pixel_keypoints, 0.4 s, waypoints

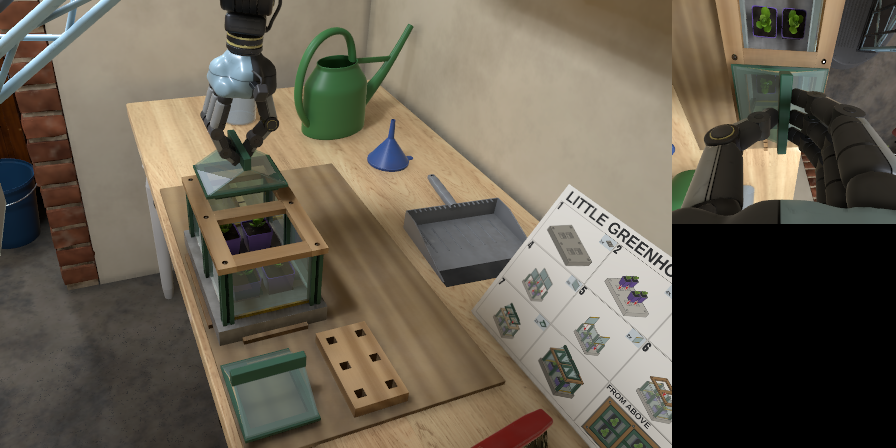R -178 -143 1079, -14 83 54, -91 10 -40, 8, tips 0 -18 175, 30 14 178, 0 14 177, -30 13 178. Base. Camera 787, 6 -82 -57

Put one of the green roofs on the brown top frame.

R405293503407387502397387505t500521490i500488495m500488495r500488495 B500500500
